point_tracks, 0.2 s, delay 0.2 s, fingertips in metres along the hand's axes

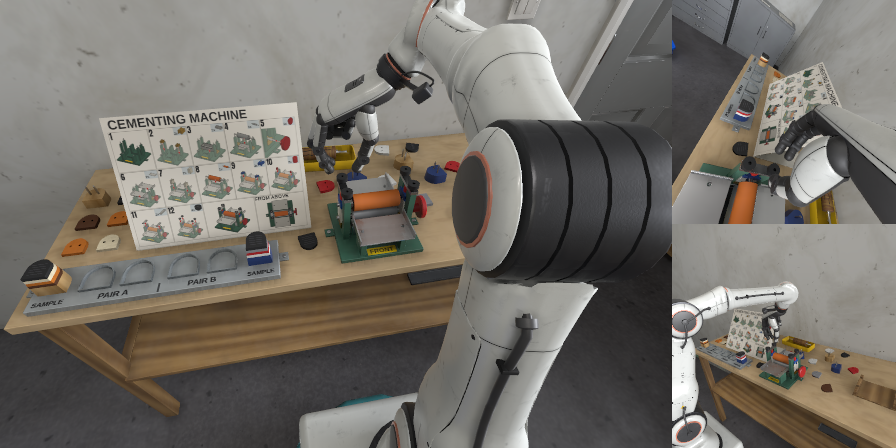R 16 -130 678, -1 68 73, -99 -9 6, 36, tips 21 38 176, 33 95 178, 9 95 177, -14 57 94, -30 55 84. Base. Head -10 46. Camera 588, 0 -70 -72
0: (344.2, 110.1, 0.590)
1: (355.3, 163.5, 0.676)
2: (329.4, 161.6, 0.680)
3 thumb: (0.021, 0.038, 0.176)
4 index: (0.033, 0.095, 0.178)
5 middle: (0.009, 0.095, 0.177)
6 ring: (-0.014, 0.057, 0.094)
7 little: (-0.030, 0.055, 0.084)
base: (0.000, 0.000, 0.000)
head: (-0.170, 0.799)

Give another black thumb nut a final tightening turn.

0: (342.9, 122.2, 0.616)
1: (353.3, 170.0, 0.708)
2: (329.2, 173.8, 0.698)
3 thumb: (0.022, 0.038, 0.176)
4 index: (0.034, 0.095, 0.178)
head: (-0.167, 0.799)
